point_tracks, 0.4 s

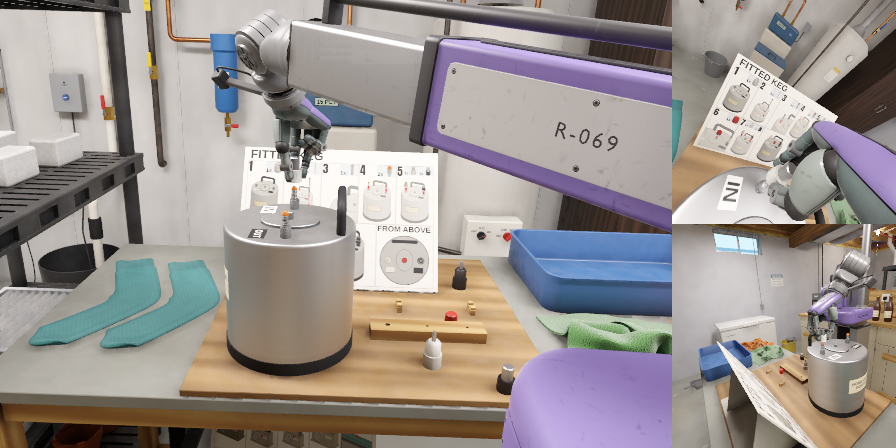R -69 -89 867, -3 95 32, 40 -28 87, 17, tips 15 30 122, 24 62 123, 6 62 123, -8 29 64, -16 31 56. Base. Camera 490, 3 -95 -32
0: (293.9, 96.1, 0.828)
1: (288.2, 172.1, 0.850)
2: (298.6, 167.8, 0.883)
3: (0.015, 0.030, 0.122)
4: (0.024, 0.062, 0.123)
5: (0.006, 0.062, 0.123)
6: (-0.008, 0.029, 0.064)
7: (-0.016, 0.031, 0.056)
base: (0.000, 0.000, 0.000)

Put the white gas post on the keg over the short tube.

0: (294.9, 100.6, 0.827)
1: (291.4, 175.4, 0.857)
2: (297.4, 172.6, 0.876)
3: (0.016, 0.043, 0.118)
4: (0.023, 0.056, 0.122)
5: (0.006, 0.055, 0.121)
6: (-0.008, 0.029, 0.063)
7: (-0.016, 0.031, 0.057)
